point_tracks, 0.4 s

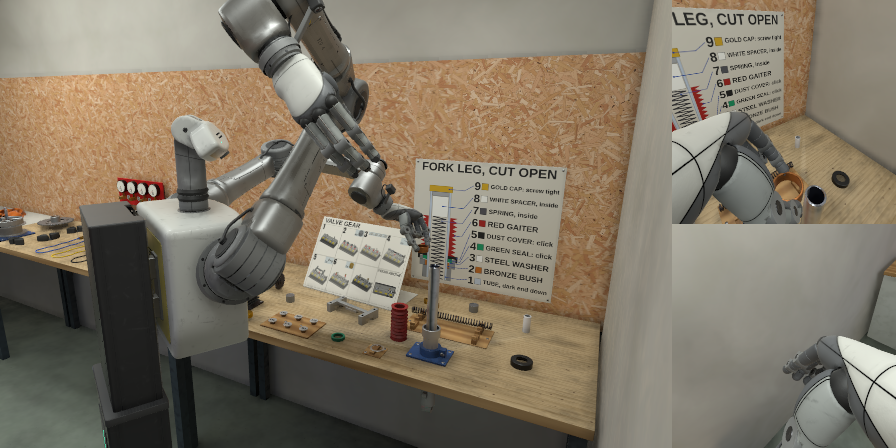R 36 -127 699, 65 56 51, 11 59 -80, 104, tips 9 -10 133, 25 112 135, 7 113 135, -11 113 131. L 247 60 1366, 38 91 -19, -75 17 -64, 19, tips 15 -26 134, 16 -73 135, 7 -48 68, -11 -47 60. Base. Camera 741, 0 -97 -26
0: (303.2, 78.8, 0.638)
1: (353.4, 119.3, 0.748)
2: (366.3, 157.3, 0.650)
3: (0.009, -0.010, 0.133)
4: (0.025, 0.112, 0.135)
5: (0.007, 0.113, 0.135)
6: (-0.011, 0.113, 0.131)
10: (404.1, 206.3, 1.389)
11: (416.6, 245.2, 1.353)
12: (425.1, 242.5, 1.378)
13: (0.015, -0.026, 0.134)
14: (0.016, -0.073, 0.135)
15: (0.007, -0.048, 0.068)
16: (-0.011, -0.047, 0.060)
base: (0.000, 0.000, 0.000)

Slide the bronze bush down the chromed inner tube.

0: (303.7, 79.0, 0.638)
1: (353.9, 119.5, 0.748)
2: (366.7, 157.6, 0.649)
10: (415.0, 213.5, 1.367)
11: (429.7, 252.6, 1.337)
12: (434.8, 250.9, 1.352)
13: (0.013, -0.043, 0.130)
14: (0.019, -0.057, 0.131)
16: (-0.011, -0.046, 0.061)
